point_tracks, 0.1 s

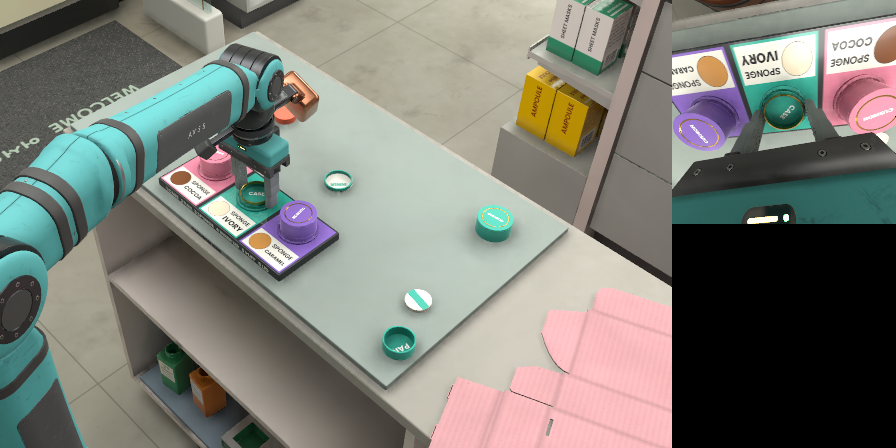R -130 -55 1402, -2 70 72, -77 -47 44, 57. Base. Camera 1014, 2 -70 -72
0: (251.5, 132.2, 1.316)
1: (272.6, 200.0, 1.386)
2: (238.3, 178.7, 1.419)
base: (0.000, 0.000, 0.000)

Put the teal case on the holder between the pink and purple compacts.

0: (251.5, 132.3, 1.317)
1: (275.3, 201.8, 1.383)
2: (235.6, 177.2, 1.422)
